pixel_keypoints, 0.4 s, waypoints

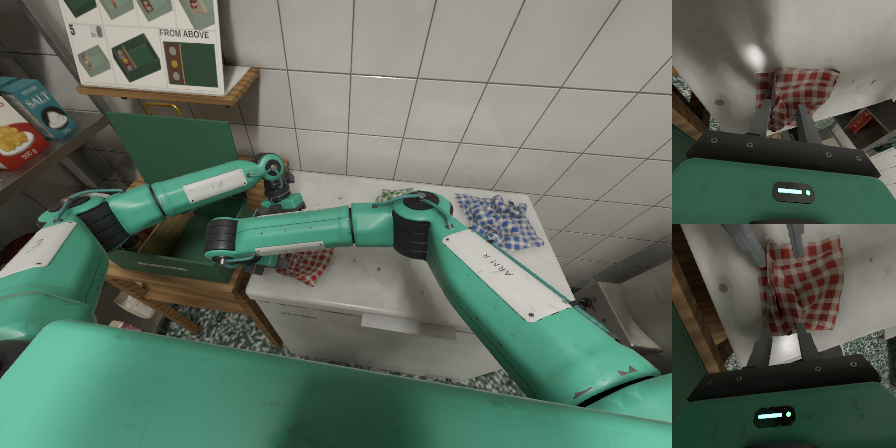R -156 108 676, 30 37 88, 94 6 -34, 36. L -120 31 735, 27 86 44, 88 -4 -47, 36. Base. Head 9 52. Camera 653, 0 -62 -79

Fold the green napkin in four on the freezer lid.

R484528400479549415501550435 L467430445477491481461482476 B500500500
